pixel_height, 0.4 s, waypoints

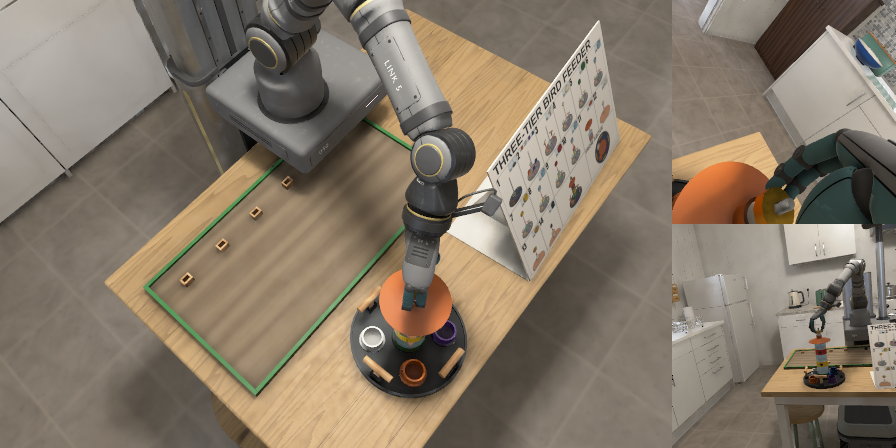R 73 735 280, 1 100 0, -35 1 -94, 20, tips 7 24 103, 21 55 105, 6 57 105. Base. Camera 1001, -6 88 47, 100 7 0

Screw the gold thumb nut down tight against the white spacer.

R418288266499540501483t512529487i497487496m499485494 B500500500
